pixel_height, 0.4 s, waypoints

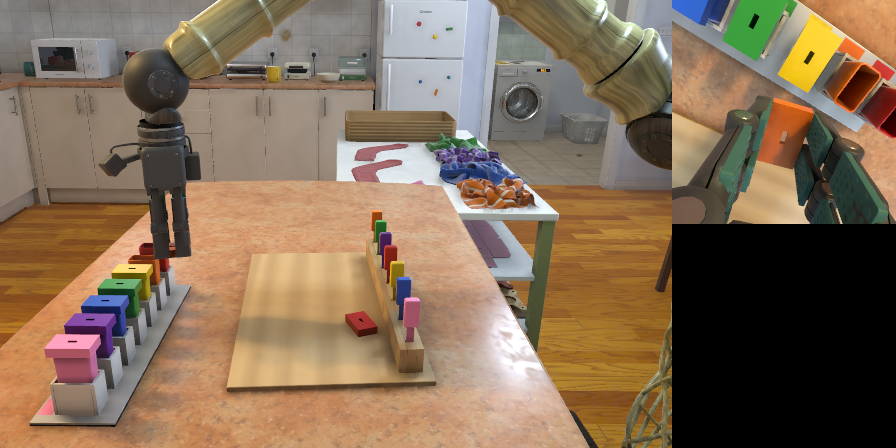R -241 318 808, 1 100 -1, -25 1 97, 30. Base. Camera 454, 0 34 94, 100 -1 0

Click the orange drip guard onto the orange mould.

R129228141500523501471 B500500500
